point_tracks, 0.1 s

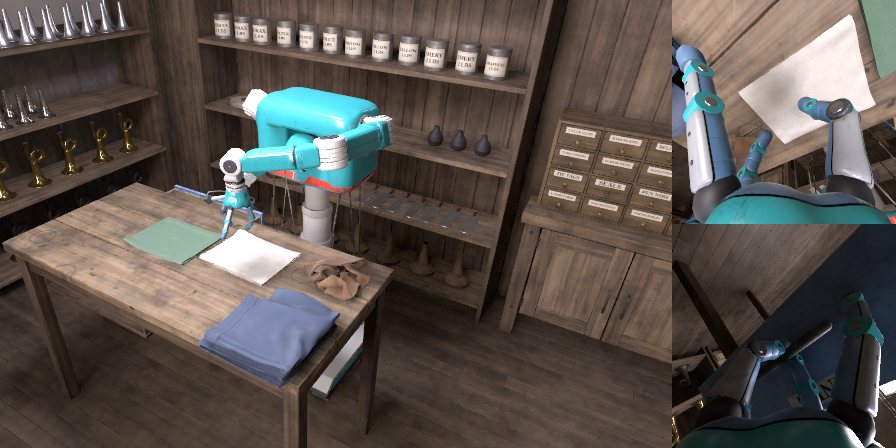R -506 -50 2255, -42 84 -34, -26 -46 -85, 0, tips 0 -1 121, 75 0 122, 0 3 123, -75 0 122. L -309 2 1564, -3 87 50, -94 -19 27, 45, tips 0 29 123, 92 0 112, 0 -29 123, -96 0 108. Base. Camera 1774, 3 -86 -50
0: (237.0, 190.4, 2.295)
1: (225.3, 213.1, 2.264)
2: (223.3, 210.9, 2.247)
3: (0.000, -0.001, 0.121)
4: (0.075, 0.000, 0.122)
5: (0.000, 0.003, 0.123)
6: (-0.075, 0.000, 0.122)
10: (235.1, 189.6, 1.504)
11: (228.6, 221.7, 1.573)
12: (246.8, 225.6, 1.555)
13: (0.000, 0.029, 0.123)
14: (0.092, 0.000, 0.112)
15: (0.000, -0.029, 0.123)
16: (-0.096, 0.000, 0.108)
base: (0.000, 0.000, 0.000)

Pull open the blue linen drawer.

0: (238.9, 188.9, 2.304)
1: (227.3, 211.5, 2.273)
2: (225.3, 209.4, 2.256)
3: (0.000, 0.020, 0.104)
5: (0.000, -0.030, 0.091)
10: (235.5, 189.4, 1.504)
11: (228.9, 221.5, 1.573)
12: (247.1, 225.5, 1.555)
14: (0.096, 0.000, 0.108)
16: (-0.096, 0.000, 0.109)
